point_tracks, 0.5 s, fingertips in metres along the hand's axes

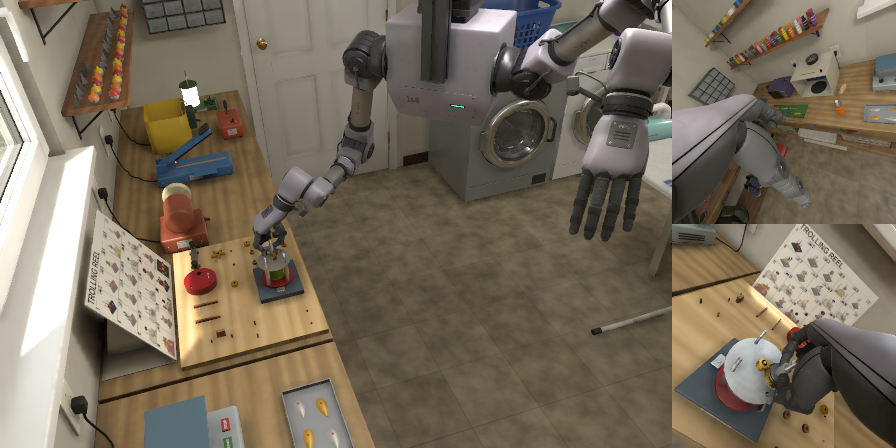R -194 74 1617, 5 81 58, -93 24 -27, 3, tips 15 33 108, 22 57 109, 5 44 65, -12 42 57, -28 40 52. L 381 -25 825, 7 81 59, 48 -54 69, 96, tips 15 12 123, 26 -105 124, 5 -106 125, -16 -106 122, -40 -102 103. Base. Camera 1127, -7 -81 -59
0: (264.3, 214.7, 1.547)
1: (272.9, 247.1, 1.620)
2: (265.5, 249.1, 1.614)
3 thumb: (0.015, 0.033, 0.108)
4 index: (0.022, 0.057, 0.109)
5 middle: (0.005, 0.044, 0.065)
6 ring: (-0.012, 0.042, 0.057)
7 little: (-0.028, 0.040, 0.052)
10: (605.4, 134.7, 0.755)
11: (593.8, 187.2, 0.865)
12: (581.5, 227.6, 0.785)
13 thumb: (0.015, 0.012, 0.123)
14 index: (0.026, -0.105, 0.124)
15 middle: (0.005, -0.106, 0.125)
16 ring: (-0.016, -0.106, 0.122)
17 little: (-0.040, -0.102, 0.103)
base: (0.000, 0.000, 0.000)

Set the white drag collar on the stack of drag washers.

0: (264.2, 214.6, 1.547)
1: (273.3, 246.9, 1.620)
2: (264.9, 249.1, 1.613)
3 thumb: (0.015, 0.032, 0.108)
4 index: (0.022, 0.059, 0.110)
5 middle: (0.005, 0.045, 0.065)
6 ring: (-0.011, 0.042, 0.058)
7 little: (-0.027, 0.039, 0.052)
